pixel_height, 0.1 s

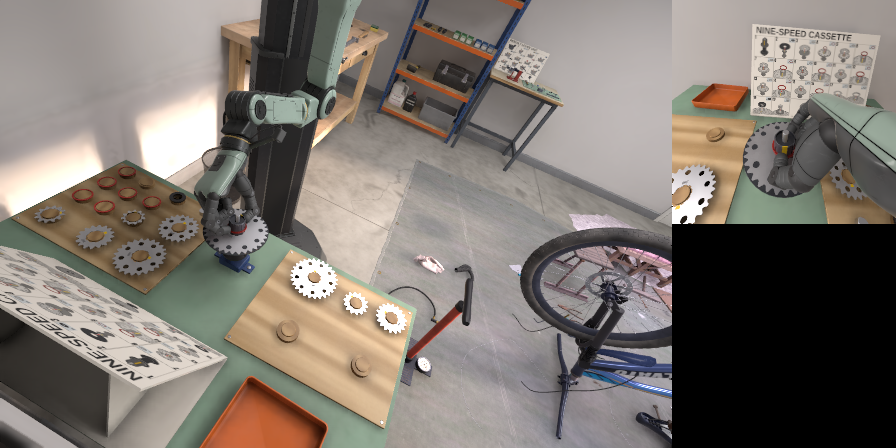R -81 522 472, 40 86 -32, -61 -2 -80, 19, tips 22 30 129, 23 83 131, 8 53 81, -13 49 73. Base. Camera 637, 18 68 71, 97 -26 0

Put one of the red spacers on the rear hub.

R236229110500500500497t500501499i500496499m500500500r500500500 B500500500
